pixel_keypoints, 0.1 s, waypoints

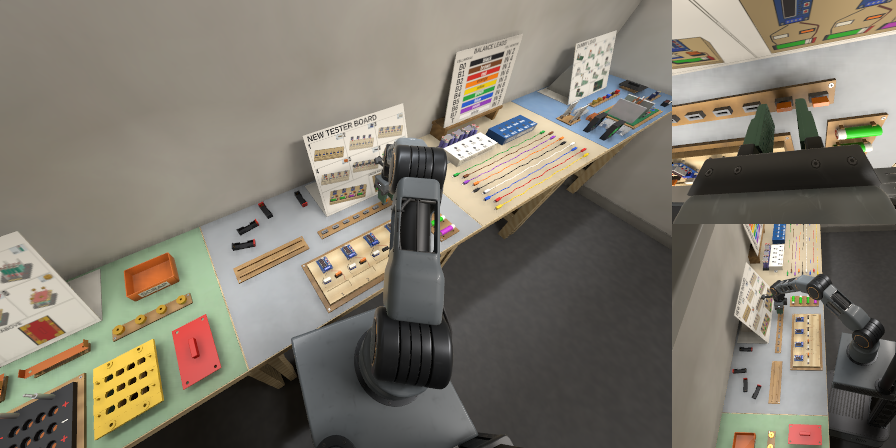R 191 -106 958, 0 60 80, 86 -41 31, 29. Base. Head -19 53. Camera 746, 0 -61 -80

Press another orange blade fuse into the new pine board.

R553425512544465510553458510 E497499
